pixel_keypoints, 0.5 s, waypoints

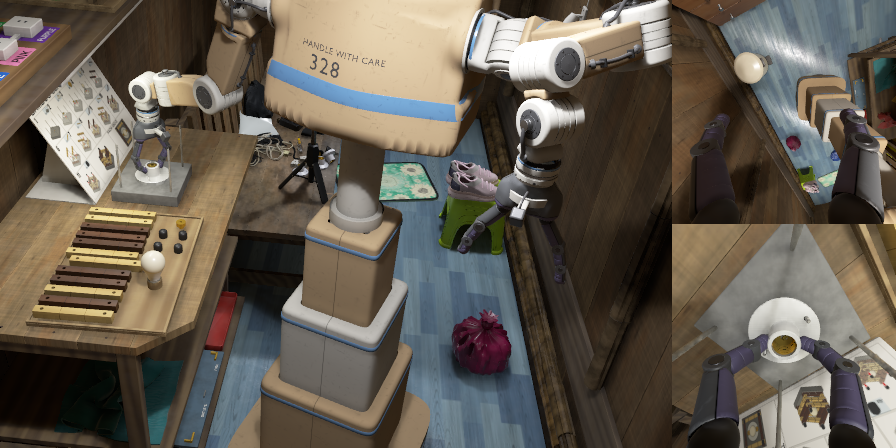R -508 -160 1980, -8 82 57, -72 35 -60, 30, tips 0 -24 145, 0 23 146. L 266 55 1083, -7 81 58, -91 -29 29, 126, tips 0 75 146, 0 -74 147. Base. Camera 1113, 7 -82 -57

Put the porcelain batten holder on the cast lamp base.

R314355500327407502307417498t500493500i500507501 L692453500627531500722575500
